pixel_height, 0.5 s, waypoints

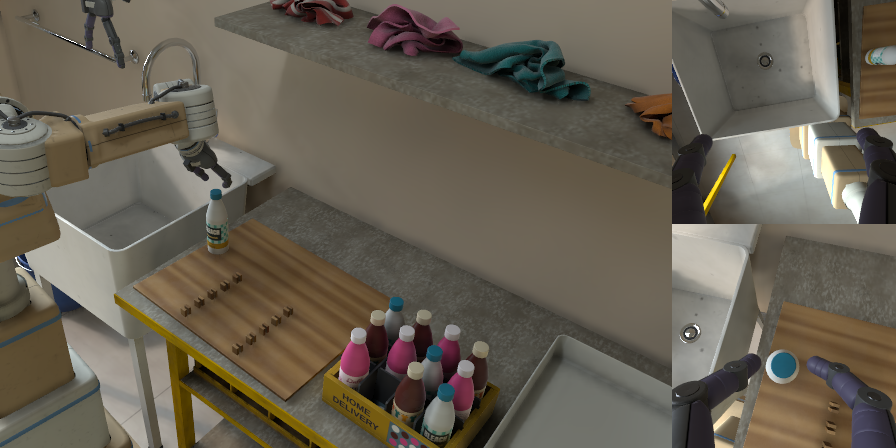R -235 830 1321, 24 86 46, 89 0 -46, 41, tips 0 -29 146, 0 29 147. L -516 597 1494, 0 100 0, 71 0 -70, 126, tips 0 75 146, 0 -74 147. Base. Camera 1051, 4 58 81, 100 -7 0

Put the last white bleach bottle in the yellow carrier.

R214180220500500500499t500500500i500500500 L103052454 B500500500
